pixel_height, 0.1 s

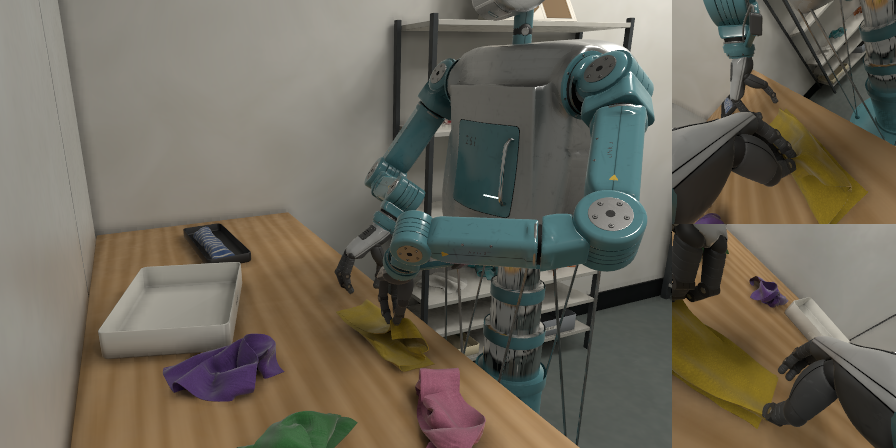R 53 465 1077, 0 100 0, -96 0 -28, 48, tips 14 16 124, 21 78 125, 4 78 126. L 105 457 898, 0 100 0, 28 0 -96, 0, tips 16 -43 122, 24 -55 125, 5 -54 124. Base. Camera 532, -1 29 96, 100 2 0

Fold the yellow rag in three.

R362284067500500500501t500500500i500500500m500500500 L406311084t502481491i496515494m500505498 B500500500
